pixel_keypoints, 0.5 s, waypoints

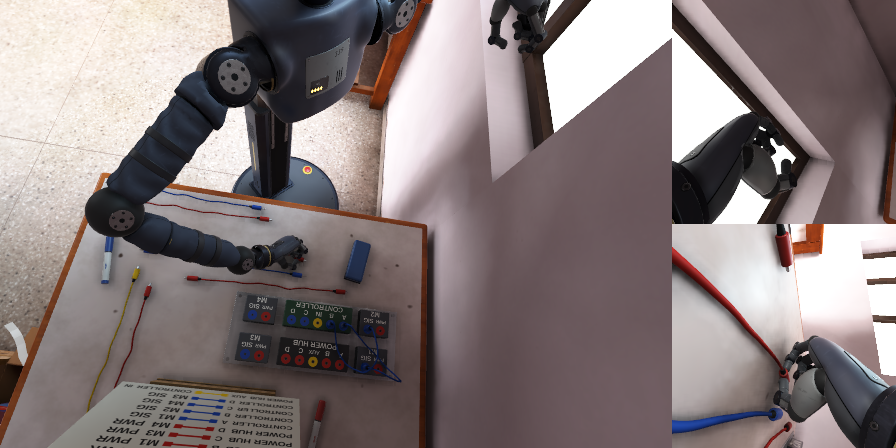R -104 109 1069, 55 54 63, 39 -84 38, 1, tips 18 35 105, 20 60 108, 7 44 70, -10 40 62, -21 40 56. L 336 -328 676, 17 69 71, -62 -48 62, 12, tips 17 -28 106, 17 -66 108, 6 -43 74, -10 -40 66, -21 -39 60. Base. Camera 1044, 16 -35 -92

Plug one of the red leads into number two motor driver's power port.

R439520487464554490465549486t502516492i502482489m500500494r500501496l500501496 L686140499667242497680246502t499500499i500500500m500500500r500500500l501500500 B500500500
